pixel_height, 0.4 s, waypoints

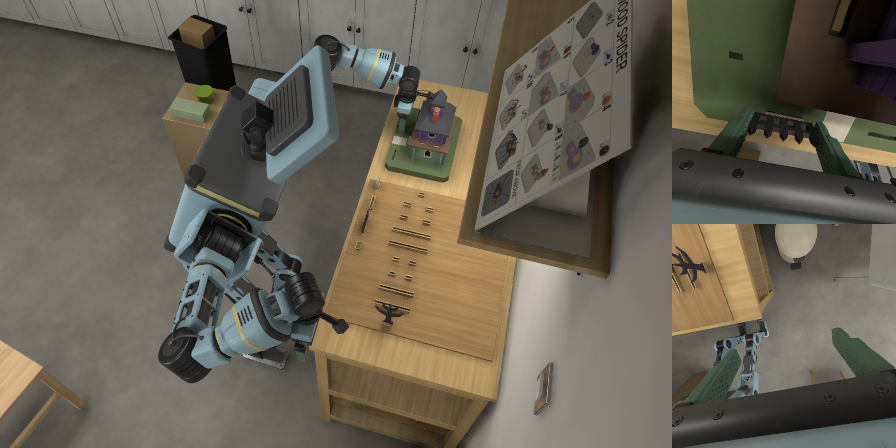R -73 1250 530, 1 100 1, -25 1 -97, 110. L 246 1572 1533, 0 100 0, -29 0 -96, 71. Base. Camera 1634, -1 83 56, 100 1 0

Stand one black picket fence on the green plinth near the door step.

R309333384 L403123050500500500490 B500500500
